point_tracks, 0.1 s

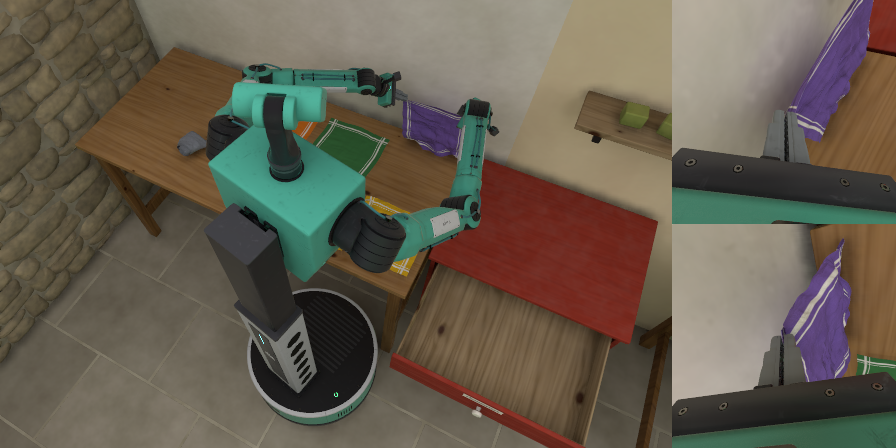R 473 -382 1775, 11 -10 99, -49 86 14, 2. L 255 -476 1844, 74 9 67, -5 100 -8, 2. Base. Camera 2385, -4 -52 -85
0: (471.1, 113.7, 1.657)
1: (467.3, 114.8, 1.774)
2: (464.1, 120.2, 1.777)
10: (381.4, 87.5, 1.763)
11: (402.8, 99.1, 1.843)
12: (403.1, 93.5, 1.844)
base: (0.000, 0.000, 0.000)

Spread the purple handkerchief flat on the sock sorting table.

0: (468.2, 121.1, 1.664)
1: (464.9, 121.0, 1.780)
2: (461.2, 127.2, 1.784)
10: (379.9, 94.4, 1.768)
11: (400.5, 105.3, 1.850)
12: (400.8, 100.1, 1.852)
